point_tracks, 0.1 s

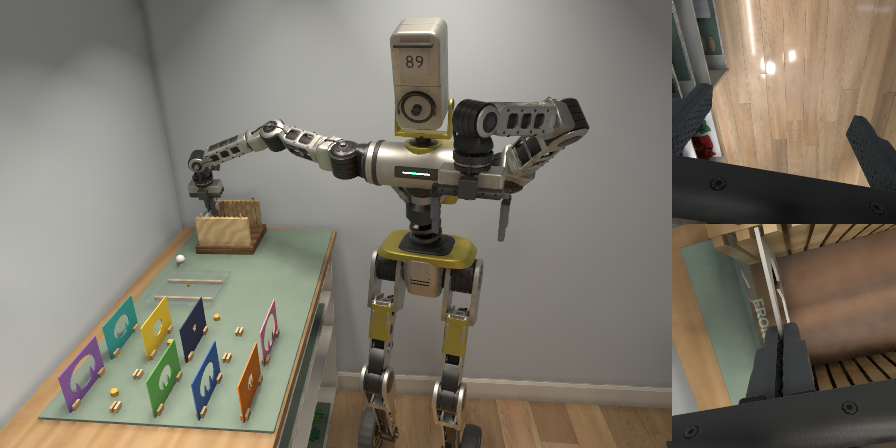R -447 -49 1916, 7 78 63, 99 1 -13, 2. L 246 10 994, 4 91 41, 93 12 -36, 110. Base. Camera 860, -4 -91 -41
0: (203.4, 181.9, 1.841)
1: (207.9, 209.3, 1.917)
2: (213.9, 209.4, 1.915)
10: (471.0, 167.3, 0.945)
11: (503.0, 233.0, 0.971)
12: (432.4, 224.4, 1.018)
base: (0.000, 0.000, 0.000)

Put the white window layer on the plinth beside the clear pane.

0: (203.5, 182.8, 1.842)
1: (208.4, 210.2, 1.919)
2: (213.7, 210.2, 1.916)
10: (470.7, 167.1, 0.945)
11: (502.8, 232.7, 0.971)
12: (432.2, 224.2, 1.017)
